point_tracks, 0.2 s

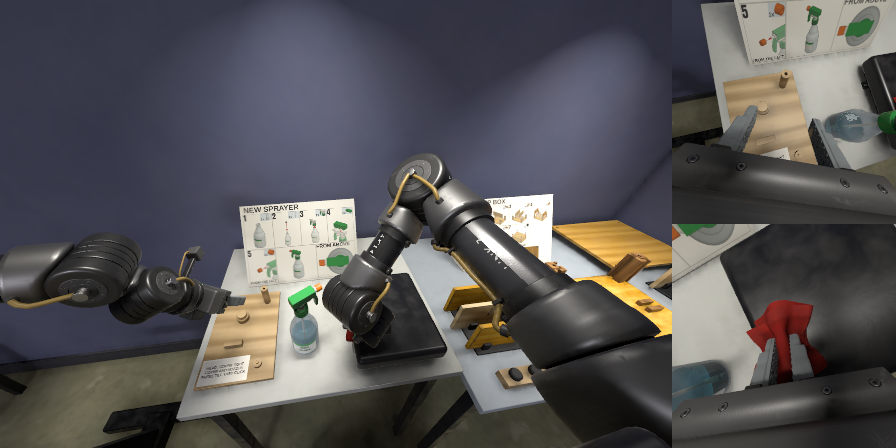R 79 272 626, 7 41 91, 99 7 -10, 16. L -273 184 564, 17 32 93, 96 17 -24, 66. Base. Camera 1505, 0 -81 -58
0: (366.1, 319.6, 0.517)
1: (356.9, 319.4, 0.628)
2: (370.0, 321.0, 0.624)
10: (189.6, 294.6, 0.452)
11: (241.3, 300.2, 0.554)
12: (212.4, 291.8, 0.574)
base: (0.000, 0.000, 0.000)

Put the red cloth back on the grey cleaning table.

0: (366.3, 317.2, 0.514)
1: (358.5, 317.9, 0.625)
2: (369.0, 319.2, 0.622)
10: (189.7, 294.4, 0.453)
11: (241.4, 300.1, 0.554)
12: (212.5, 291.6, 0.575)
